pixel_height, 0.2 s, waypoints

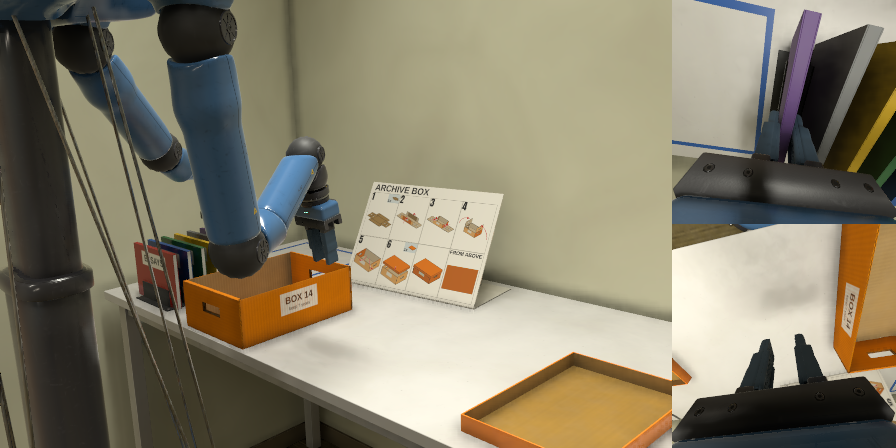R -42 405 1483, 13 98 12, -68 0 73, 30. L -350 491 2006, 1 100 0, -74 0 -67, 16. Base. Camera 617, -1 22 98, 100 5 0

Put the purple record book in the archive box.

R324255213 L221238133501500499484 B500500500
